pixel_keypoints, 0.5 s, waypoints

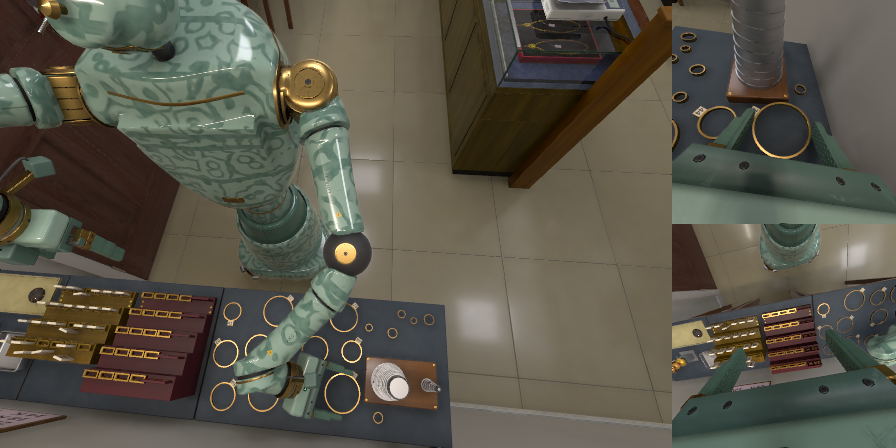R -426 48 508, 4 40 92, 100 2 -5, 110. L 11 376 673, 79 44 43, -29 88 -37, 79. Base. Camera 1650, -4 -40 -92

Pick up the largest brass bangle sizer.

R173498500210539500284543500 L461688509487759499511703486 B500499500
